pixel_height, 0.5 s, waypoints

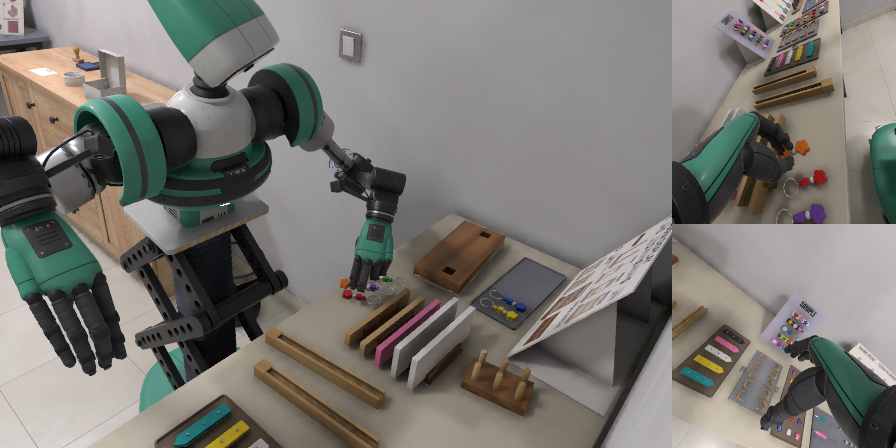R -258 422 439, 0 100 0, 74 0 -68, 96, tips 15 -12 123, 21 106 124, 4 106 125, -13 107 122, -28 104 102. L 90 664 861, -10 100 -1, 15 2 99, 7, tips 15 -36 124, 24 -58 125, 6 -58 125, -10 -42 56, -22 -42 51. Base. Camera 738, 3 52 85, 100 -6 0

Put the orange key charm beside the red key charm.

R088324316 L345297032498513502493t502488496i498508497m500504498r500500500l500500500
